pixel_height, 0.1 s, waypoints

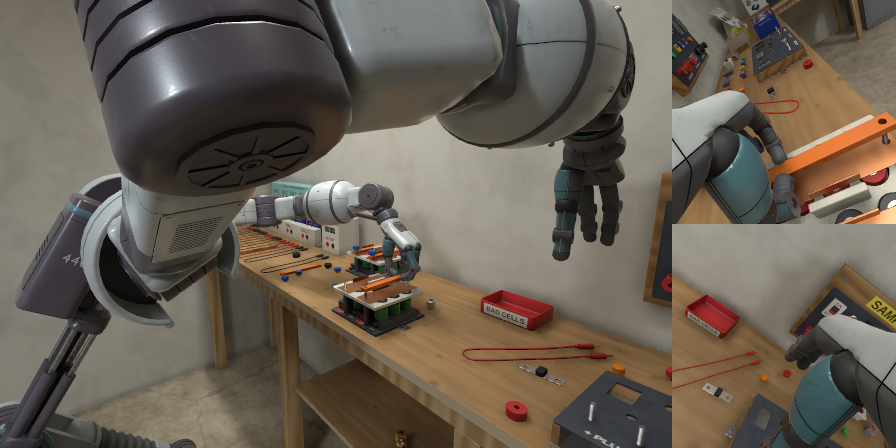R 376 152 551, 0 100 0, 78 0 62, 119, tips 21 -14 152, 30 130 154, 6 130 155. L 171 360 951, 0 100 -9, -63 7 77, 4, tips 26 -39 133, 28 -72 135, 8 -56 79. Base. Camera 464, -1 20 98, 100 3 0

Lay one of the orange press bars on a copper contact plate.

R579240312m500500500 L401280099501501501496t502486494i502514492m500501501 B500500500
